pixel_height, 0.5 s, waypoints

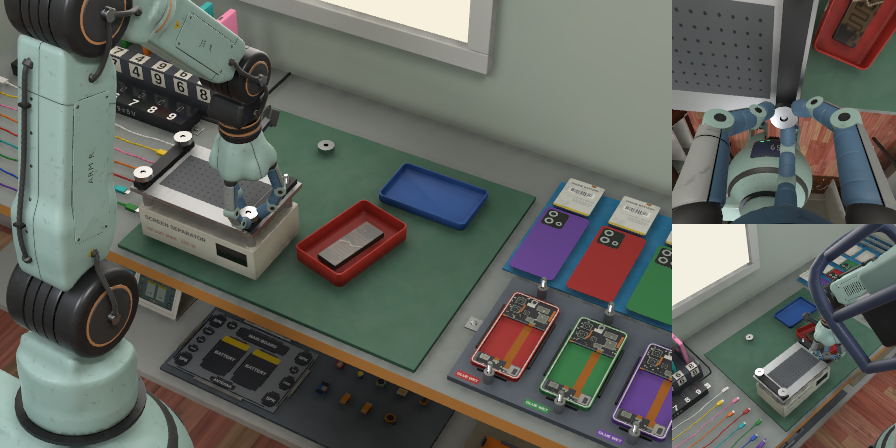R -150 1083 1252, 0 100 1, 58 1 -82, 21, tips 0 -19 146, 18 7 145, -12 13 145. Base. Camera 1222, -1 66 75, 100 2 0

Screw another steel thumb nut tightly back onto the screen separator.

R247210141500500500512t500492501i506504501m492503501 B500500500
